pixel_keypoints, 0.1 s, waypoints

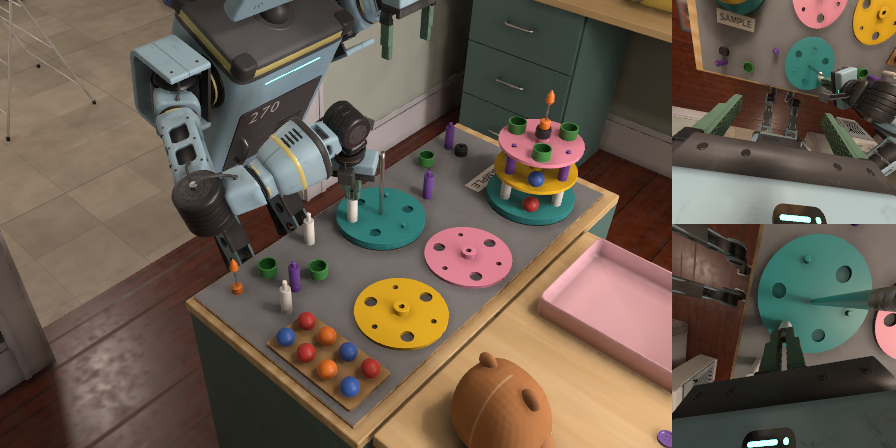R 36 -67 1497, 7 59 80, 97 14 -20, 8. L 142 -363 1396, 1 77 64, -69 47 -55, 110. Base. Camera 1022, -1 -76 -65

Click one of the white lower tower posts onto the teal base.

R512395499503449501527454498 L572145500548244500589213500 B500500500
